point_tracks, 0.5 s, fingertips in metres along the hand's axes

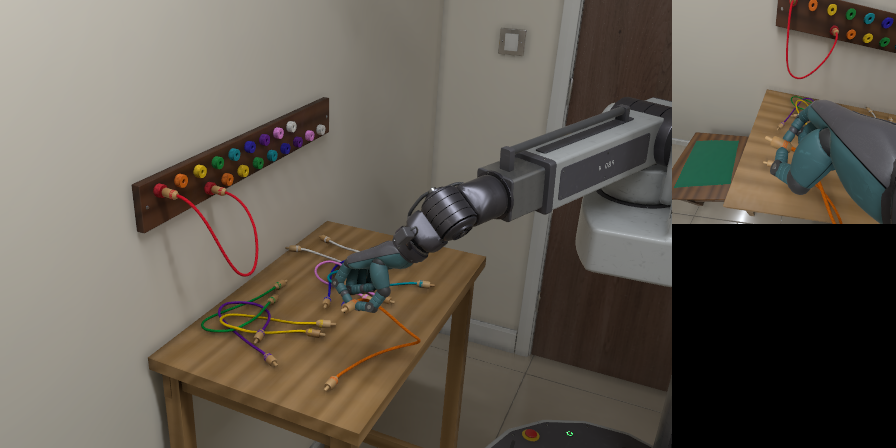R 28 145 1173, -28 96 4, -76 -25 59, 0, tips 18 35 104, 19 59 103, 7 32 70, -8 28 64, -17 31 56. Base. Camera 784, 1 -91 -42
0: (372.3, 240.9, 1.168)
1: (356.5, 311.5, 1.167)
2: (347.2, 307.6, 1.179)
3 thumb: (0.018, 0.035, 0.104)
4 index: (0.019, 0.059, 0.103)
5 middle: (0.007, 0.032, 0.070)
6 ring: (-0.008, 0.028, 0.064)
7 little: (-0.017, 0.031, 0.056)
base: (0.000, 0.000, 0.000)

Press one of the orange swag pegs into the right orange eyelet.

0: (372.7, 163.6, 1.106)
1: (347.3, 235.6, 1.108)
2: (341.5, 232.0, 1.125)
3 thumb: (0.022, 0.063, 0.080)
4 index: (0.025, 0.035, 0.081)
6 ring: (-0.008, 0.029, 0.063)
7 little: (-0.016, 0.031, 0.057)
